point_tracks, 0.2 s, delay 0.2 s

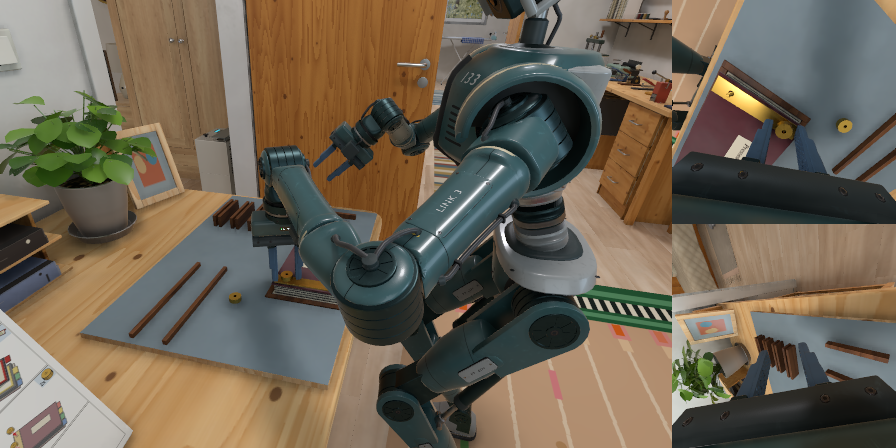R -29 -140 991, -72 56 41, 68 67 28, 40. L -92 90 713, -3 87 48, -99 5 -16, 31. Base. Camera 1255, 3 -88 -48
0: (358.2, 138.3, 0.942)
1: (315.5, 160.2, 0.983)
2: (331.6, 176.8, 1.000)
10: (283.4, 214.0, 0.655)
11: (271.6, 272.3, 0.709)
12: (299.5, 270.3, 0.717)
base: (0.000, 0.000, 0.000)

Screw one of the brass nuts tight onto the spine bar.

10: (283.5, 214.0, 0.655)
11: (280.1, 271.7, 0.712)
12: (291.2, 270.9, 0.715)
